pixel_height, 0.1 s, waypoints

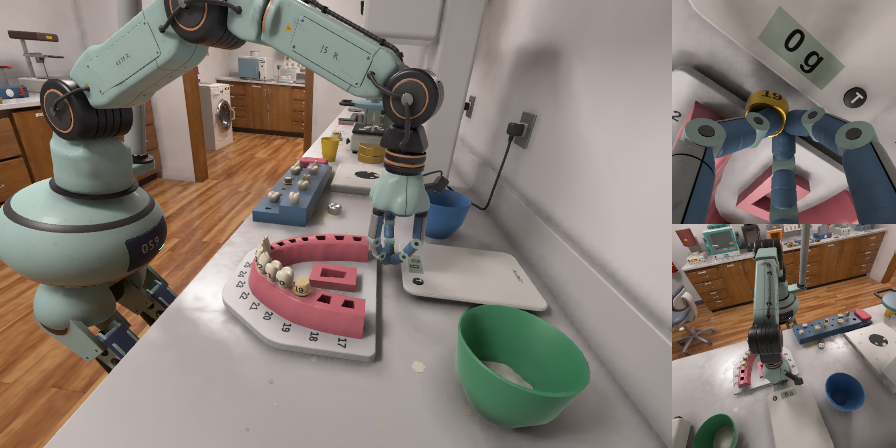R 111 284 481, 1 100 0, 3 0 -100, 1, tips 0 -10 146, 7 4 145, -7 4 146. Base. Camera 326, 3 43 90, 100 -7 0

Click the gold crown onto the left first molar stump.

R391244062500502500499t500510494i490494493m511493492 B500500500
